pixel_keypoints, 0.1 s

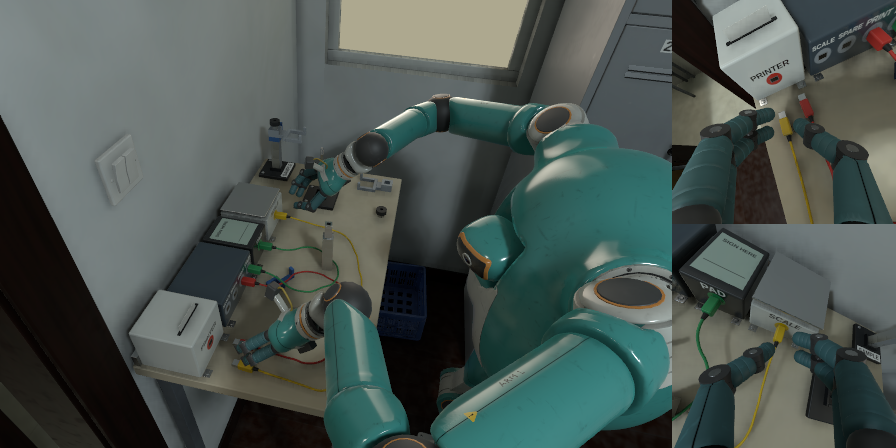R -92 -64 1047, -71 40 58, -11 -87 47, 20, tips 0 -19 145, 12 17 147, -12 19 147. L -146 215 770, -69 41 59, 52 -28 80, 20, tips 0 19 146, 12 -18 147, -12 -18 147. Base. Camera 745, 4 -76 -65

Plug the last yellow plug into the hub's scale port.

R513410508478462497476438503t500500500i500500500m500500500 L461652500426669503409688497t500500500i500500500m500500500 B500500500
